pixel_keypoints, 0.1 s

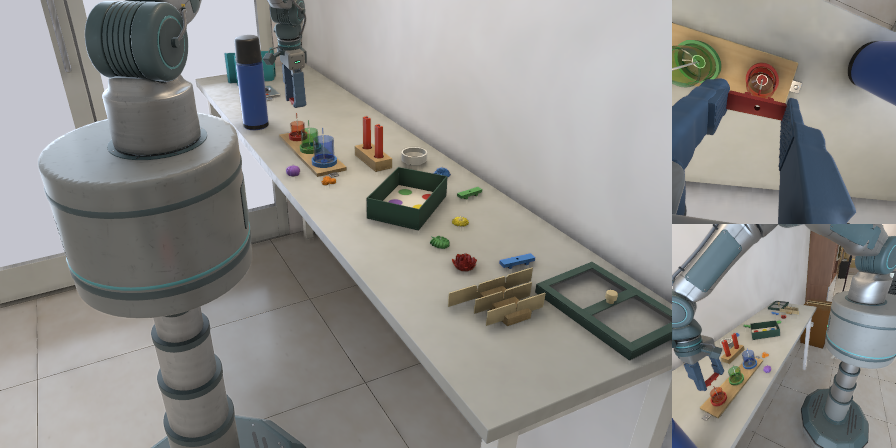R -128 -371 1735, 0 81 58, -41 -53 74, 56. Base. Camera 685, -4 -86 -51

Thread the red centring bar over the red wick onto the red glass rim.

R453253502460319504452306500 B500500500
